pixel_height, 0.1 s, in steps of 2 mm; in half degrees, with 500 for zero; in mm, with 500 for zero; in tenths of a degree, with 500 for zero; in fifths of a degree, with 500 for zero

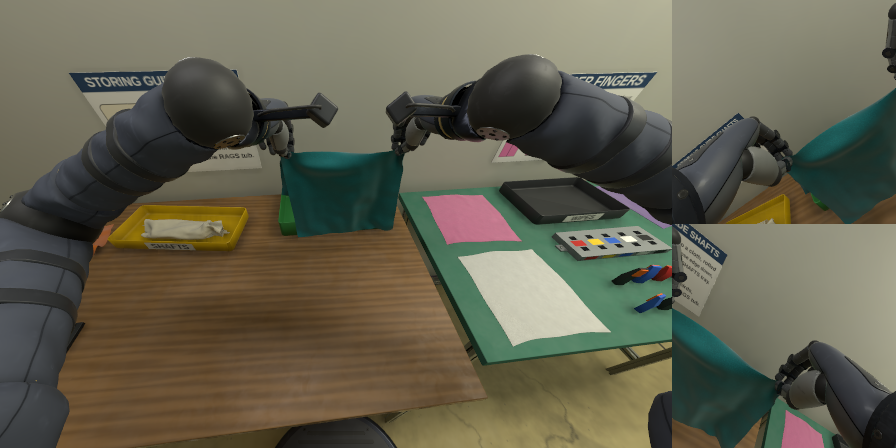R 126 198 418, -10 91 41, -13 -42 90, 0, tips 17 44 122, 21 57 126, 4 53 124, -13 51 122, -28 52 109. L -94 198 402, 4 91 42, 0 42 -91, 0, tips 16 -45 122, 21 -58 125, 4 -55 124, -13 -52 122, -28 -54 110. Base. Head 0 44. Camera 1370, 0 69 72, 100 0 0

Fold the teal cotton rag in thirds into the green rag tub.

R399148586500500500501t500510496i499489496m500499500r500501500l500500500 L286151586t501491496i500509497m500503499r500500500l500500500 B500500500 E499500
